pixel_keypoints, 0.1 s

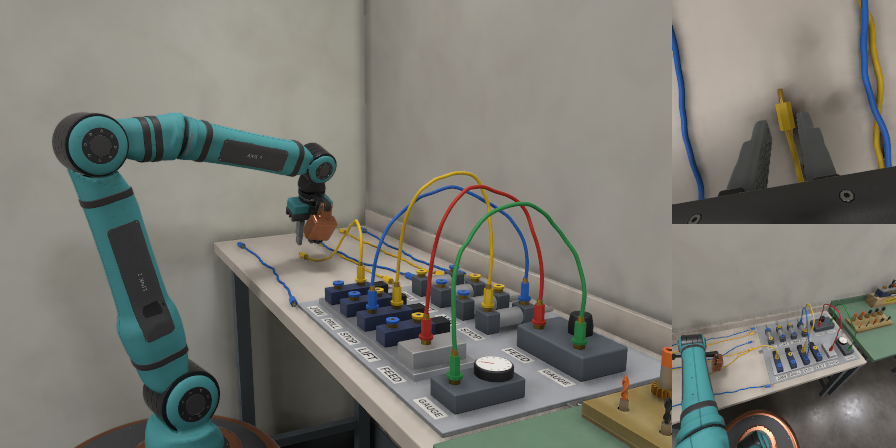R -82 40 1705, -14 85 50, 89 -12 45, 24. Camera 453, -2 -98 -21

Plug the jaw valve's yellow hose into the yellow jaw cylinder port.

R477483494462537502477534501
